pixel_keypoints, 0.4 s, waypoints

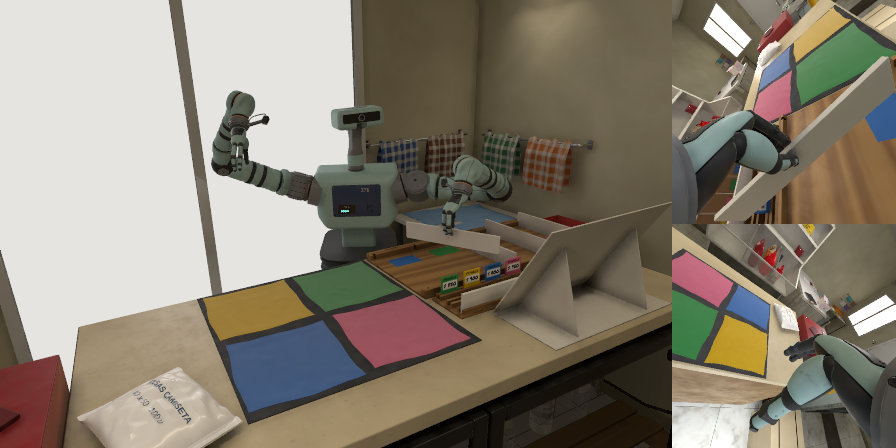R -289 -184 1399, 5 95 31, -8 31 -95, 81, tips 13 -10 103, 18 89 104, 3 90 105. L 350 20 1390, 5 95 30, 59 -27 76, 4, tips 13 -32 105, 18 -48 106, 3 -49 106. Base. Camera 589, -5 -95 -31

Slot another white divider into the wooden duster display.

R402352500 L605455527605510523602511531t501490497i499506498m500502499 B500500500
